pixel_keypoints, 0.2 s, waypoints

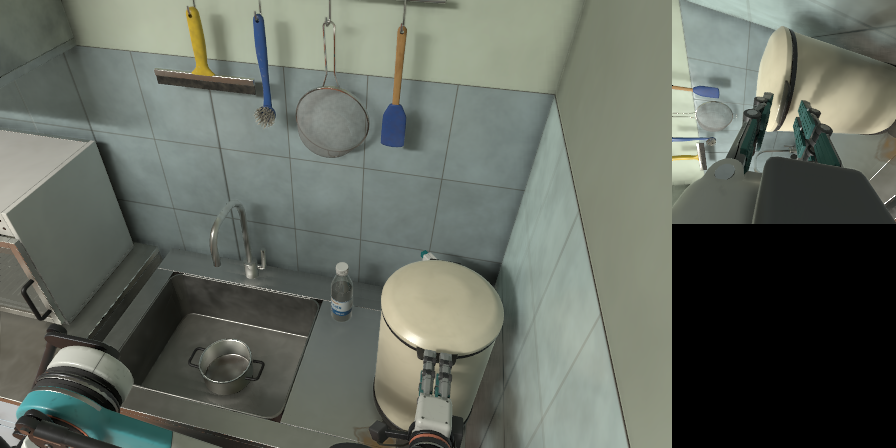R 179 267 872, 23 -43 87, -6 89 45, 39. Camera 1130, 0 -76 -65

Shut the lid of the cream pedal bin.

R595814446602701444594758461
